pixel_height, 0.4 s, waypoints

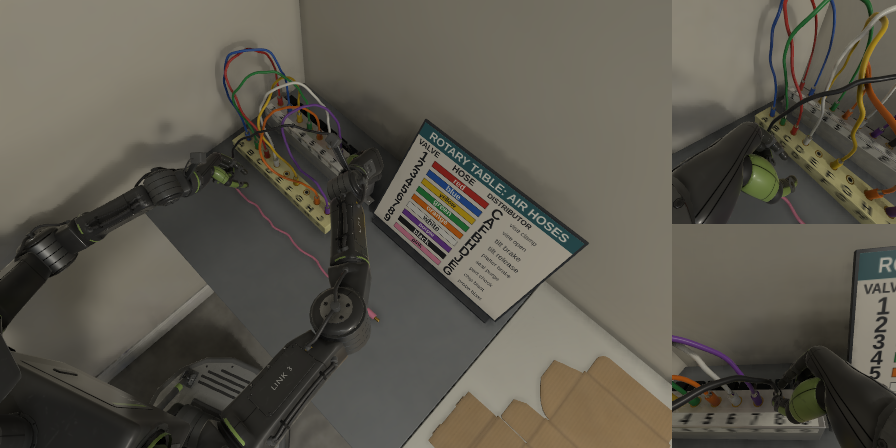R 56 908 600, -32 76 57, 88 1 48, 3, tips 15 33 124, 16 60 126, 7 43 74, -10 40 66, -21 39 59. L -224 934 556, 73 68 2, 18 -16 -97, 13, tips 14 -27 125, 15 -68 126, 6 -43 74, -10 -41 66, -21 -39 59. Base. Camera 1034, 1 91 42, 100 -1 0

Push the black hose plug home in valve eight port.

R352156127500500500497t500506498i501491498m500500499r500501499l500500499 L242176100500500500501t500500500i500500500m500500500r500500500l501500499 B500499500
